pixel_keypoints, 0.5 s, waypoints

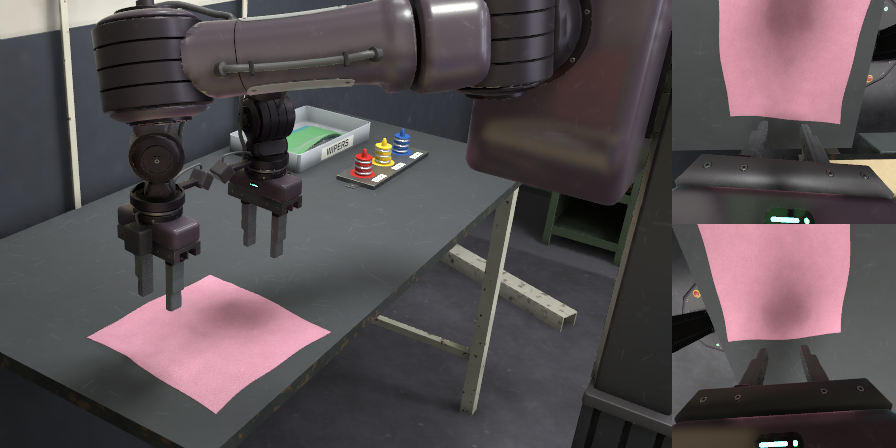R -115 31 1224, -7 90 43, -80 -30 51, 46. L -242 95 1063, -8 90 42, 80 31 -51, 45. Base. Camera 671, 8 -90 -43

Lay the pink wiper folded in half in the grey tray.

R426511533439620533408600530 L325584536343708536311681533 B500500500
